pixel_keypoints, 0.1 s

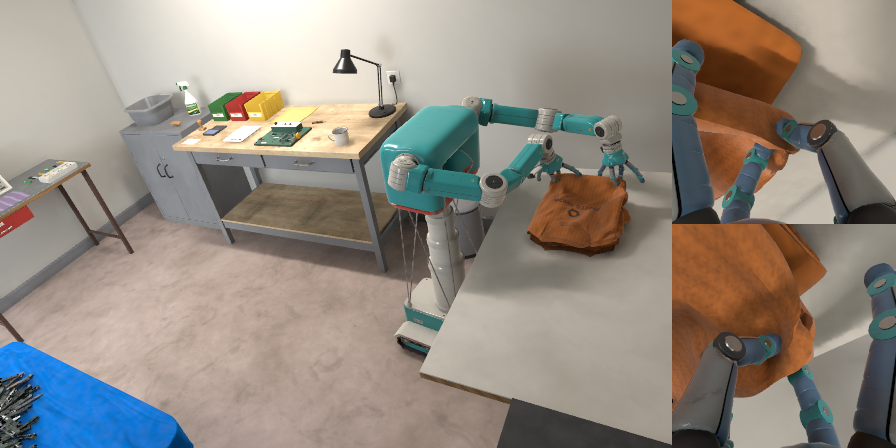R 875 -185 1901, 60 51 61, 31 -86 41, 2, tips 0 -10 122, 75 0 122, 0 6 126, -76 0 121. L 1052 -160 1792, 39 86 33, 72 -51 48, 2, tips 0 1 122, 75 0 122, 0 -15 122, -75 0 122. Base. Camera 2000, -23 -81 -54

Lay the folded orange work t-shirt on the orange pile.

R710401501720430503720426500t500527479i500500500m500457455r500500500 L774390503782432501780434504t500474477i501500500m500539466r500500500 B500500500
